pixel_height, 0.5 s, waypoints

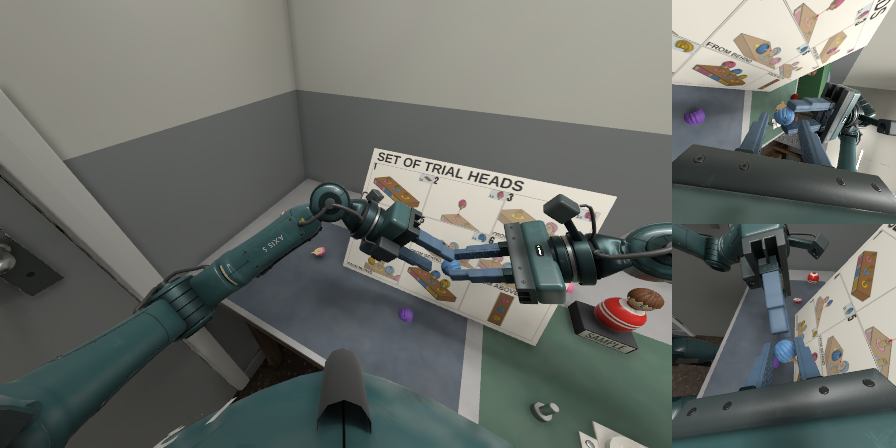R 206 303 241, -78 53 34, 28 -19 94, 29. L 172 302 253, 87 43 -22, 36 -89 -29, 42. Base. Camera 473, 0 66 75, 100 0 0

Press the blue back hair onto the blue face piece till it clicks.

R456264170500500500494 L448266157
